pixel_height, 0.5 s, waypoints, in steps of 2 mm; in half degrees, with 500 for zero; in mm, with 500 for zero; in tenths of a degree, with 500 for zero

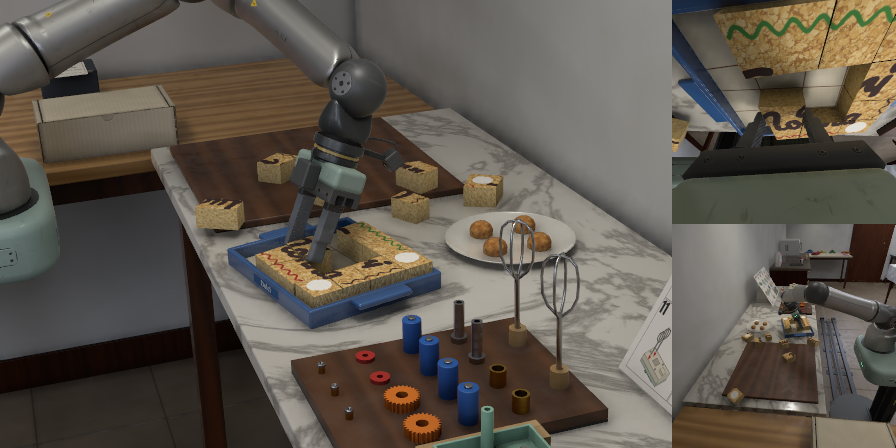R -69 599 1365, -36 91 -22, 50 -1 -87, 54. Base. Camera 1441, -2 38 92, 100 5 0

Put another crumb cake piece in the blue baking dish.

R304240424500500500515 B500500500
